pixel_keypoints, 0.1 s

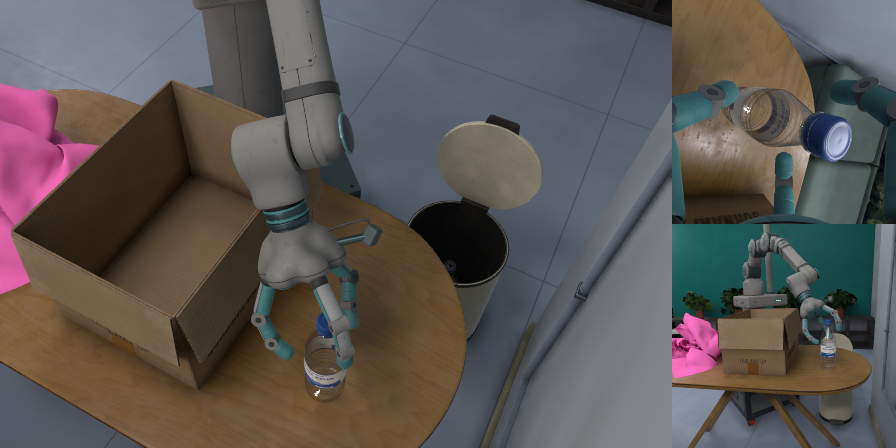R -14 165 911, 26 92 31, -57 40 -72, 100, tips 0 -60 179, 52 30 179, -52 30 179. Camera 1582, 4 -60 -80

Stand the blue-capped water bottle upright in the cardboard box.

R466566512513644513463715510i501500500m500500501
